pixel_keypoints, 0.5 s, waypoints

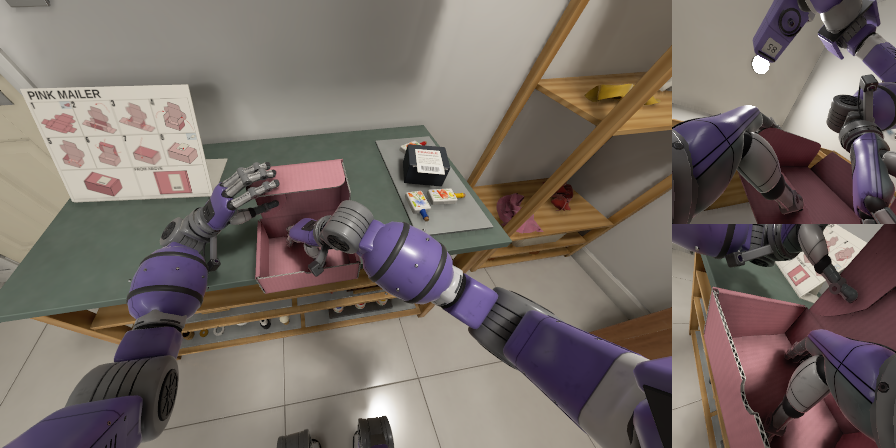R -72 77 583, -2 60 80, -76 -53 38, 96, tips 15 -12 123, 21 105 124, 4 109 125, -13 107 121. L -126 -58 466, 89 -33 31, -19 34 92, 90, tips 12 3 123, 21 -99 126, 4 -106 125, -13 -107 122. Base. Head -9 52. Camera 1268, 0 -62 -78

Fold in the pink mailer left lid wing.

R467506521489568515458532514t501509503i500500500m501482503r500500500 L378509508437498539443462552t499505499i500507502r500499500 B500500500
